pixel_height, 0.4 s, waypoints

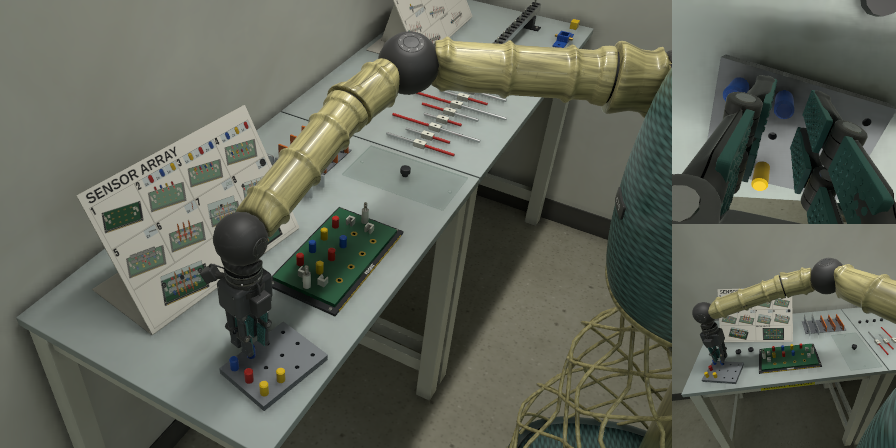R -143 991 874, 0 100 -1, 69 1 73, 24. Camera 1058, 1 64 77, 100 -1 0

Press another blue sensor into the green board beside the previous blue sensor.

R249345042500500500500
